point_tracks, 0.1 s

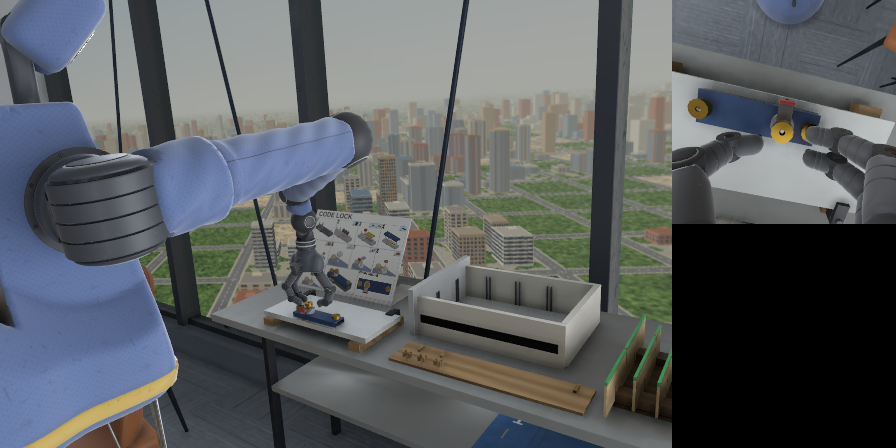R -76 245 1632, 7 97 22, -86 -5 50, 46, tips 0 -35 159, 15 33 160, -15 34 160. Base. Camera 684, -8 -97 -23
0: (306.8, 265.8, 1.605)
1: (319.3, 304.7, 1.615)
2: (301.0, 301.9, 1.649)
3: (0.000, -0.035, 0.159)
4: (0.015, 0.033, 0.160)
5: (-0.015, 0.034, 0.160)
base: (0.000, 0.000, 0.000)

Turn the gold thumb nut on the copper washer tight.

0: (300.8, 265.1, 1.616)
1: (313.3, 303.8, 1.626)
2: (295.2, 301.1, 1.660)
4: (0.015, 0.034, 0.160)
